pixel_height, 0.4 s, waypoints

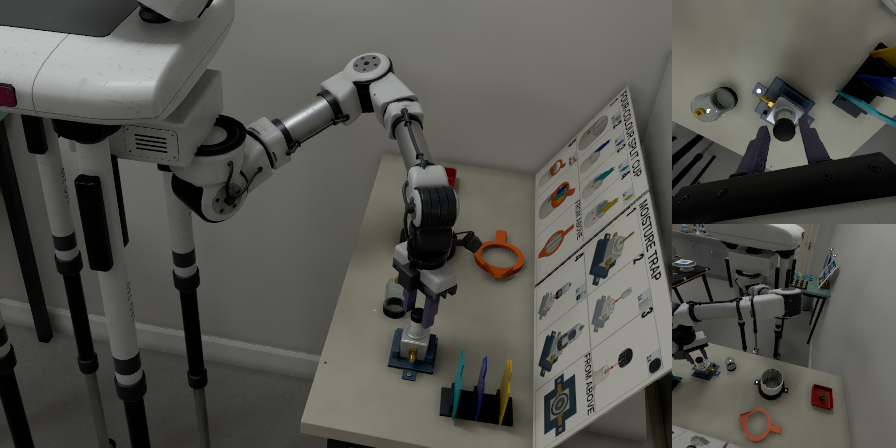R 184 937 1020, 0 100 1, 58 1 -81, 39. Base. Camera 1037, 3 59 80, 100 -4 0

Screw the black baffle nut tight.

R418311100500437499461 B500500500
